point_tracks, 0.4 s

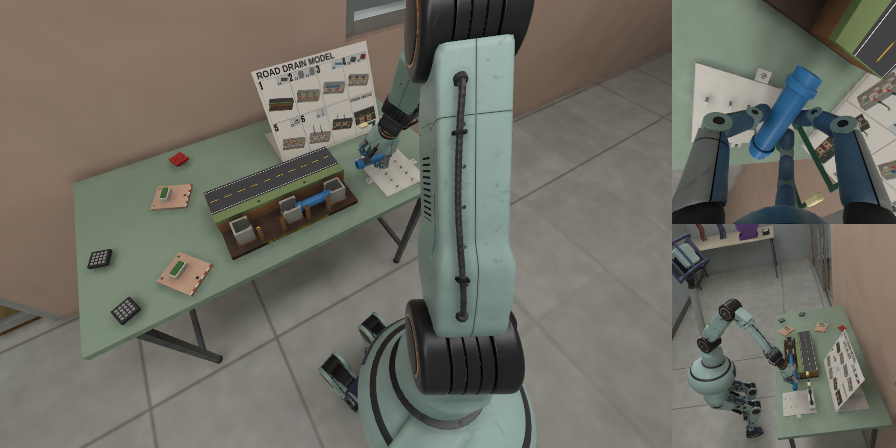R 119 -214 860, -13 22 97, -41 -90 15, 26, tips 0 -26 147, 14 13 144, -14 13 144. Base. Camera 704, 0 -55 -84
0: (384.0, 135.3, 0.744)
1: (375.5, 161.8, 0.856)
2: (369.3, 149.3, 0.863)
3: (0.000, -0.026, 0.147)
4: (0.014, 0.013, 0.144)
5: (-0.014, 0.013, 0.144)
base: (0.000, 0.000, 0.000)

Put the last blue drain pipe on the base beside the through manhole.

0: (357.4, 143.6, 0.698)
1: (350.5, 166.6, 0.813)
2: (346.4, 157.4, 0.816)
3: (0.000, -0.012, 0.141)
4: (0.008, 0.004, 0.140)
5: (-0.007, 0.004, 0.140)
